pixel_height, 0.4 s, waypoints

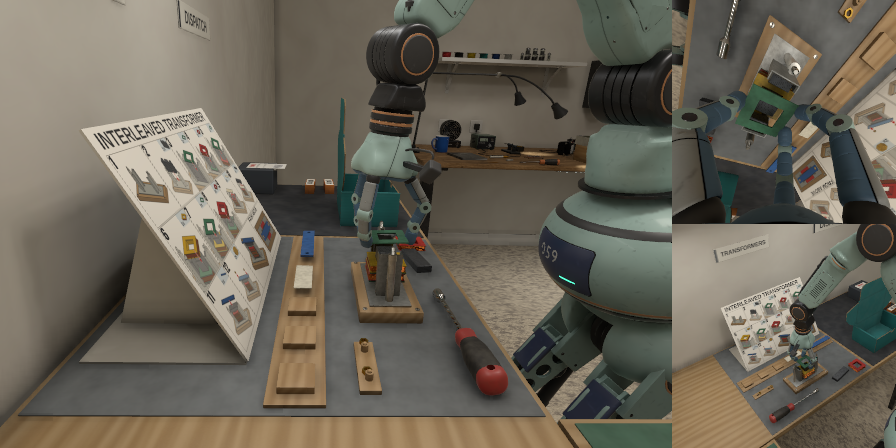R 65 206 591, -8 100 1, -100 -8 -5, 48, tips 0 -54 146, 18 12 149, -17 11 149. Base. Camera 311, 1 31 95, 100 -3 0

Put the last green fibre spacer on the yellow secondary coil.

R373239092500500500484t500508500i498496499m502495499 B500500500
